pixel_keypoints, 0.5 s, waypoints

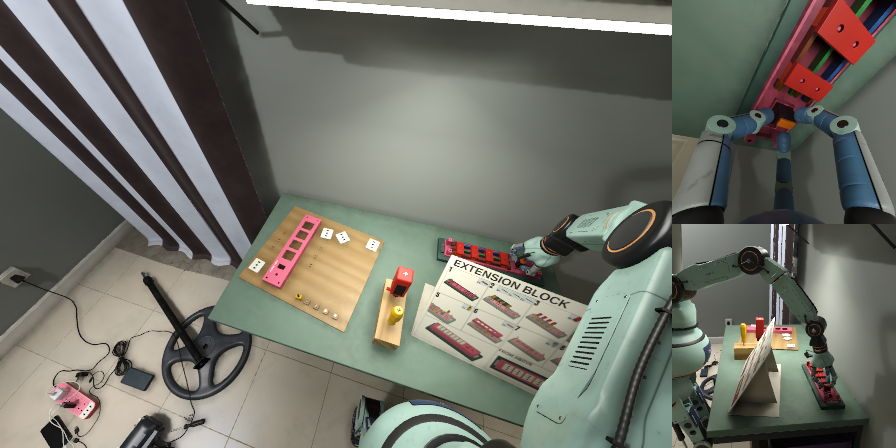R 651 129 828, 16 42 89, 26 -89 38, 28, tips 0 -22 147, 19 11 147, -19 11 147. Base. Camera 804, 0 -61 -79

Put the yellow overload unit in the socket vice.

R647523503632555496633532504t500501500i500500500m501500500 B500500500
